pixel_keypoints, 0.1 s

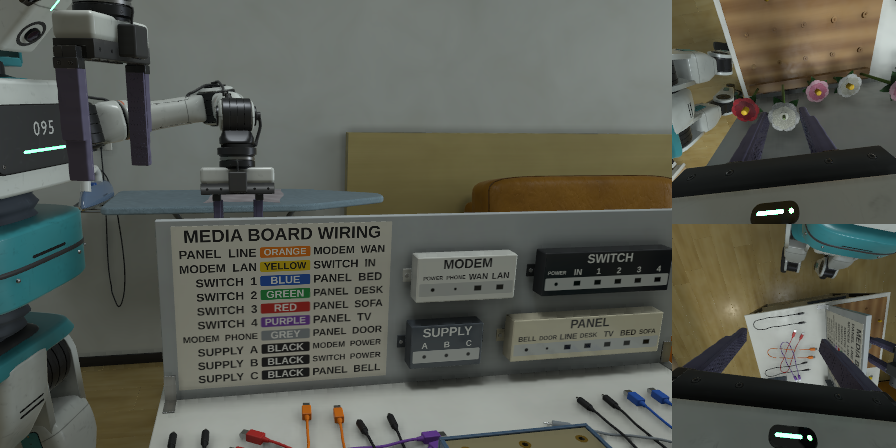R -270 -75 667, -2 97 23, 13 -23 97, 128. L -176 63 1004, 1 100 9, 98 -2 18, 54. Base. Camera 538, 2 -97 -23

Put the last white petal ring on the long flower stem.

L402452500426549501381551499 B500500500
